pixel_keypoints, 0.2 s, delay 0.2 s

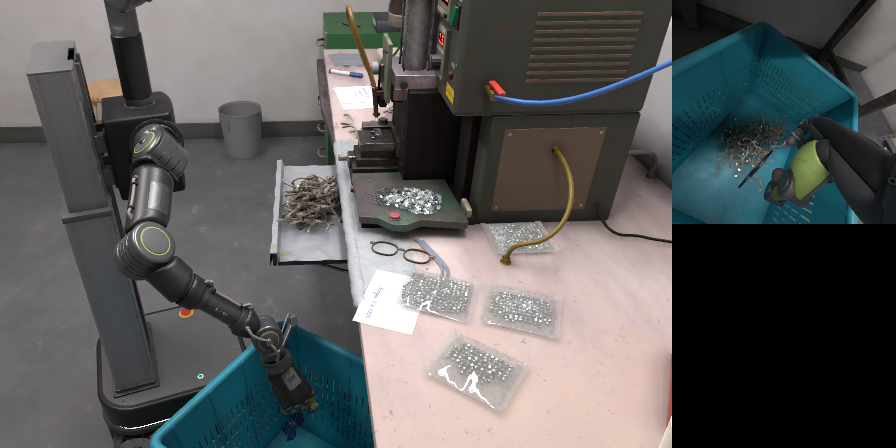R -92 408 1284, -17 65 74, 72 59 -36, 26, tips 19 22 98, 20 78 98, 7 50 62, -12 46 56, -26 45 51. Camera 1488, 0 -84 -54

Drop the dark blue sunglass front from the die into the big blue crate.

R466728500449748502469777498t498488511i497513510m500499508r500501504l500499504
